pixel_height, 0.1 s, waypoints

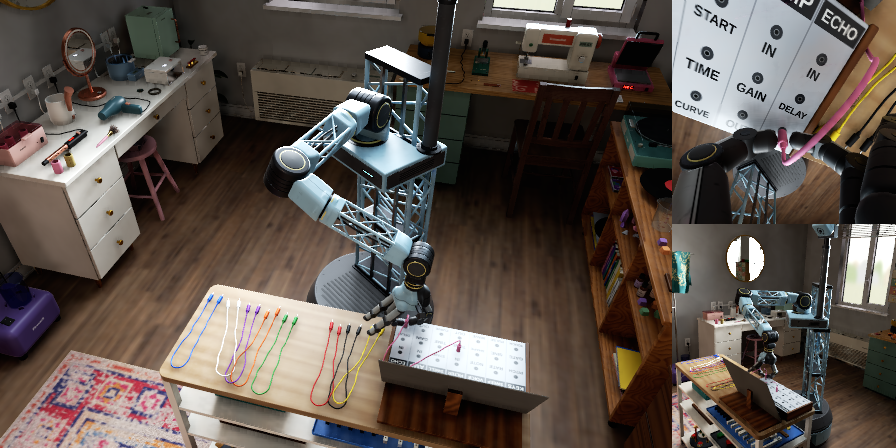R 221 1341 1127, -6 100 -2, -99 -6 -15, 13, tips 0 -20 158, 30 122 160, 0 17 160, -30 122 159. Base. Camera 1410, 0 63 77, 100 0 0

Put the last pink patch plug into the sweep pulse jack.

R405323069500500499492t500504500i500503497m500494500r500503497 B500500499
